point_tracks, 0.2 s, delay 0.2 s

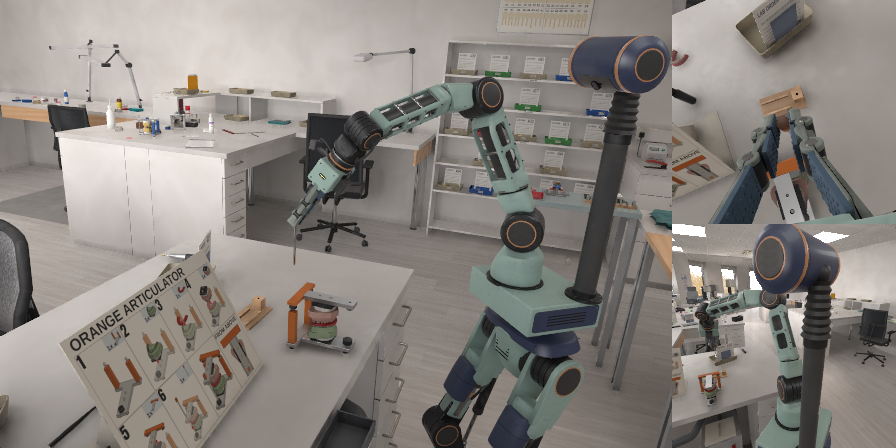R -93 -17 1296, -55 68 48, 44 -25 86, 14. Base. Camera 701, 5 -95 -32
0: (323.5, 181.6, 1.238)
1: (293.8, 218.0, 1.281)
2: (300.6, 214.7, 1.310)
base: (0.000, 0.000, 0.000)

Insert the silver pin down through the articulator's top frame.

0: (356.8, 191.2, 1.188)
1: (324.9, 228.8, 1.231)
2: (329.8, 225.4, 1.256)
